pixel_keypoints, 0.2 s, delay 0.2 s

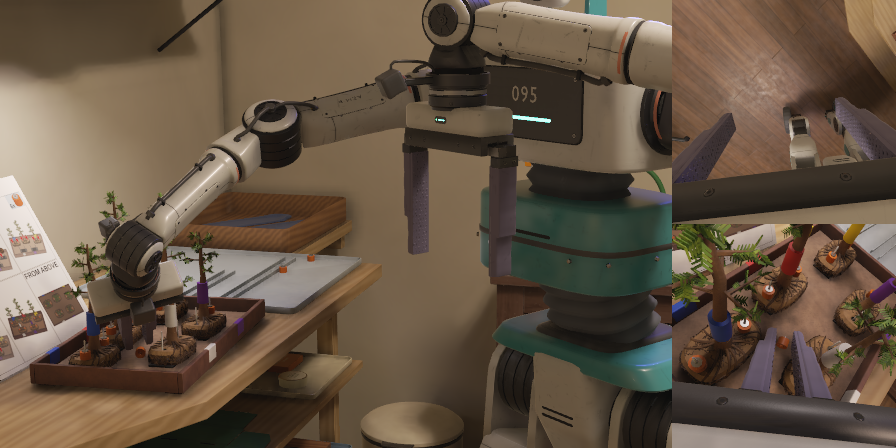R -305 174 1722, -13 54 83, 92 -25 31, 20. L 136 33 1254, 2 98 20, -57 -16 81, 128. Base. Camera 559, -2 -98 -20

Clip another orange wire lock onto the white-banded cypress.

R302617505 L620384500 B500500500
